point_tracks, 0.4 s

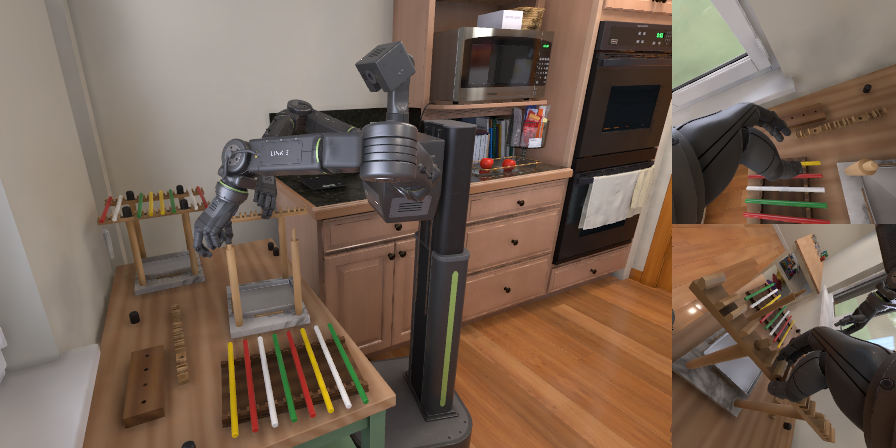R -212 -32 1128, -27 93 25, 32 33 -89, 25, tips 12 20 105, 20 57 105, 5 57 106, -9 36 47, -18 35 43. L -254 46 813, 2 79 62, 73 -44 53, 37, tips 13 -15 105, 20 -64 105, 5 -64 105, -8 -34 55, -18 -33 50. Base. Camera 614, -2 -94 -35
0: (273.2, 173.5, 1.098)
1: (262.7, 210.0, 1.148)
2: (265.0, 214.6, 1.108)
3: (0.012, 0.020, 0.105)
4: (0.020, 0.057, 0.105)
5: (0.005, 0.057, 0.106)
6: (-0.009, 0.036, 0.047)
7: (-0.018, 0.035, 0.043)
10: (203.3, 198.3, 0.739)
11: (228.2, 238.4, 0.828)
12: (204.7, 250.7, 0.798)
13: (0.013, -0.015, 0.105)
14: (0.020, -0.064, 0.105)
15: (0.005, -0.064, 0.105)
16: (-0.008, -0.034, 0.055)
17: (-0.018, -0.033, 0.050)
base: (0.000, 0.000, 0.000)

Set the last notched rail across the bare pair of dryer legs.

0: (269.7, 155.6, 1.111)
1: (261.0, 192.3, 1.168)
2: (261.9, 196.9, 1.115)
3: (0.012, 0.014, 0.105)
4: (0.020, 0.064, 0.105)
5: (0.005, 0.064, 0.106)
6: (-0.009, 0.035, 0.053)
7: (-0.018, 0.033, 0.048)
10: (174.7, 242.9, 0.776)
11: (196.2, 281.5, 0.857)
12: (169.4, 288.1, 0.834)
13: (0.013, -0.014, 0.105)
16: (-0.008, -0.034, 0.056)
